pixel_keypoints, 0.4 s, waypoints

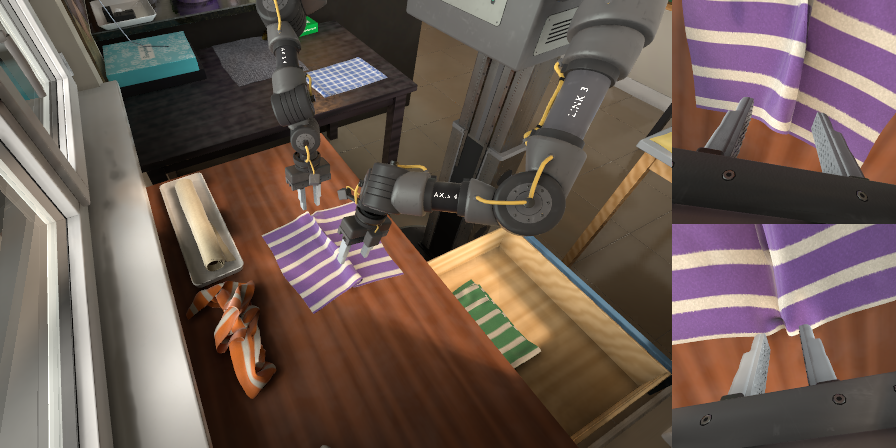R -72 -60 1043, 1 75 66, -88 32 -35, 30. L 43 75 912, -24 71 66, 85 -18 50, 58. Camera 1606, -1 -65 -76

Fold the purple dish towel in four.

R470422494483471494467481496 L536499499532548495507559492
